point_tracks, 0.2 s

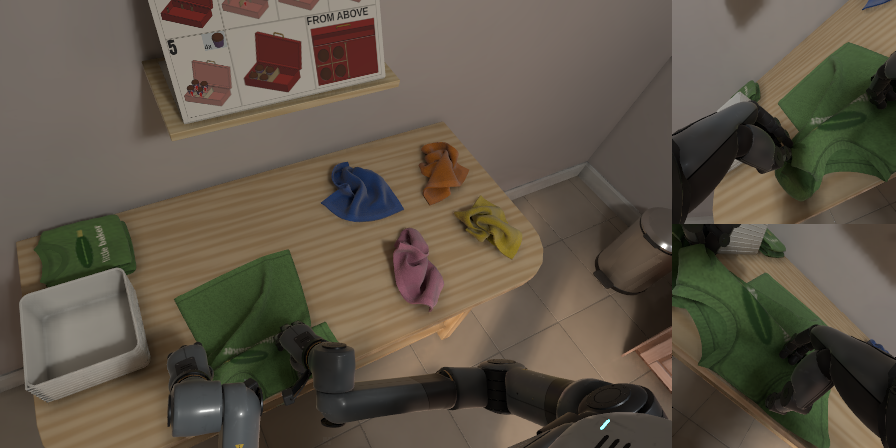R -93 293 973, -10 59 80, -54 -71 46, 59, tips 17 9 124, 27 85 125, 6 85 125, -16 85 121. L -259 294 865, -10 57 81, 45 76 -47, 0, tips 16 -44 121, 24 -57 124, 6 -56 124, -13 -52 121. Base. Camera 1757, 10 -58 -81
0: (293.7, 336.2, 0.877)
1: (301.2, 373.5, 0.955)
2: (283.2, 342.5, 0.991)
3: (0.017, 0.009, 0.124)
4: (0.027, 0.085, 0.125)
5: (0.006, 0.085, 0.125)
6: (-0.016, 0.085, 0.121)
10: (191.1, 354.7, 0.768)
11: (202.5, 380.0, 0.861)
12: (199.3, 370.5, 0.870)
13: (0.016, -0.044, 0.121)
14: (0.024, -0.057, 0.124)
15: (0.006, -0.056, 0.124)
16: (-0.013, -0.052, 0.121)
base: (0.000, 0.000, 0.000)

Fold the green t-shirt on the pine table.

0: (293.5, 336.7, 0.880)
1: (301.0, 373.9, 0.958)
2: (283.1, 343.0, 0.994)
10: (191.1, 354.8, 0.768)
11: (202.5, 380.0, 0.861)
12: (199.3, 370.6, 0.870)
13: (0.022, -0.073, 0.105)
14: (0.022, -0.037, 0.115)
15: (0.006, -0.046, 0.120)
